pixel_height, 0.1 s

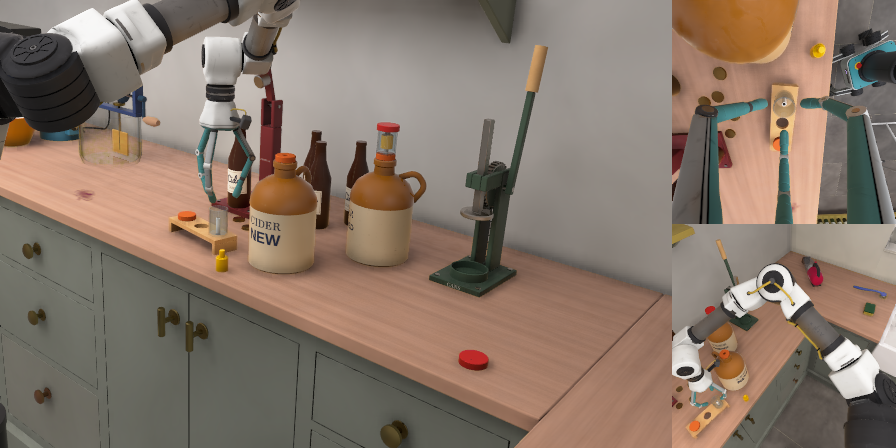R -223 468 1514, 0 100 0, -95 0 -31, 58, tips 0 -35 200, 30 18 199, -30 18 199. Camera 598, 2 33 95, 100 -7 0

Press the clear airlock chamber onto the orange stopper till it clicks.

R218193126500500500499t500500500i501500499m500499500
